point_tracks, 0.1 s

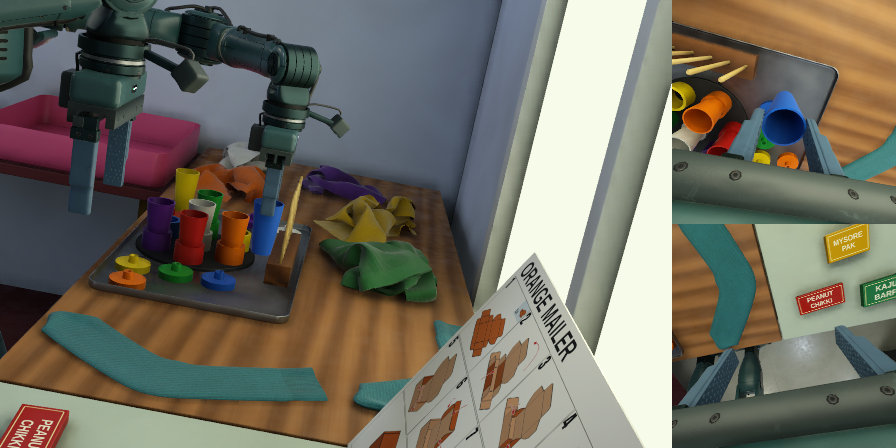R -243 -38 933, -18 95 27, -4 27 -96, 110. L -100 -32 1376, -19 95 26, -2 27 -96, 44. Base. Camera 1292, 18 -95 -27
0: (110.8, 69.6, 0.901)
1: (114.4, 172.2, 0.996)
2: (77.8, 201.4, 0.871)
10: (282.2, 124.5, 1.344)
11: (266.6, 207.3, 1.345)
12: (270.5, 196.9, 1.407)
base: (0.000, 0.000, 0.000)

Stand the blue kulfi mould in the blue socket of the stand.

0: (110.8, 69.4, 0.901)
1: (114.3, 172.1, 0.996)
2: (77.8, 201.2, 0.871)
10: (265.0, 106.0, 1.374)
11: (249.3, 186.9, 1.376)
12: (253.8, 177.8, 1.436)
